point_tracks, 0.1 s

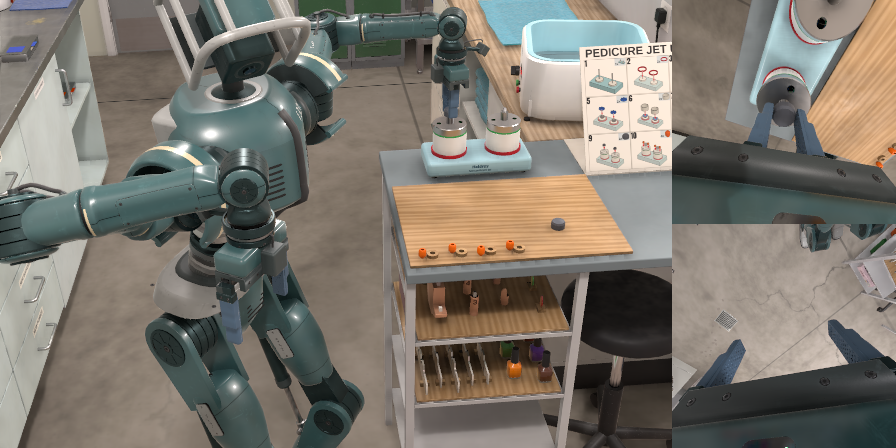R -108 119 1230, 4 85 53, 46 -48 74, 110. L 268 -269 2079, 4 85 53, 23 51 -83, 28. Base. Camera 1040, -4 -85 -53
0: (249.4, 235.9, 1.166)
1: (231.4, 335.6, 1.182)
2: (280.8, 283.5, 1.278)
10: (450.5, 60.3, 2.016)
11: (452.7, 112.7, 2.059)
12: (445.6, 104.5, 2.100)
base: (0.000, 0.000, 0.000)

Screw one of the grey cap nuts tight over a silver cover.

0: (249.4, 235.9, 1.166)
1: (231.4, 335.6, 1.181)
2: (280.8, 283.5, 1.278)
10: (450.6, 60.3, 2.016)
11: (453.8, 114.0, 2.053)
12: (444.6, 103.2, 2.106)
